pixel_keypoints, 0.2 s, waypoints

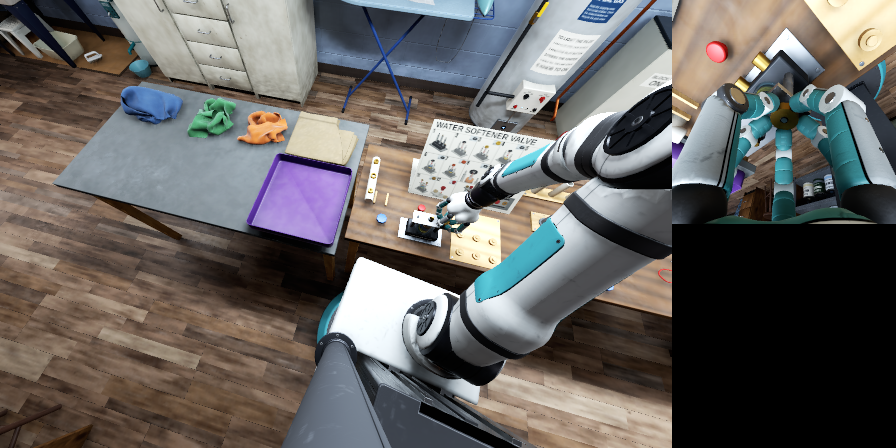R 384 -12 808, -10 37 92, -43 82 -37, 26, tips 0 -21 146, 21 -6 146, 12 18 146, -13 17 147, -20 -6 147. Base. Camera 1674, 0 -40 -92

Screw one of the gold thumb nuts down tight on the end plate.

R630470498608483501609504495t500497499i502499499m502502499r499502499l497499499 B500500500
